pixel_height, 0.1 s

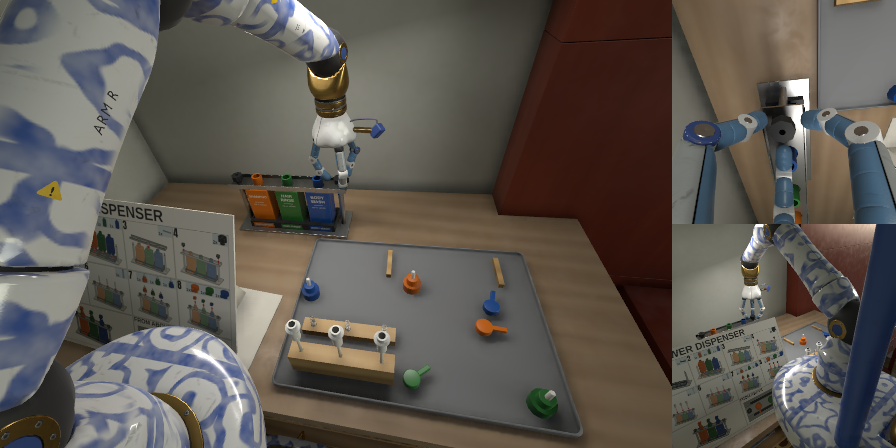R -30 387 577, 0 100 0, -73 0 -68, 38, tips 0 -27 147, 24 13 146, -23 13 146. Base. Camera 538, -6 68 73, 100 9 0

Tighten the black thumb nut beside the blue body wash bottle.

R338175152500500500501t500500500i500500500m500500500 B500500500
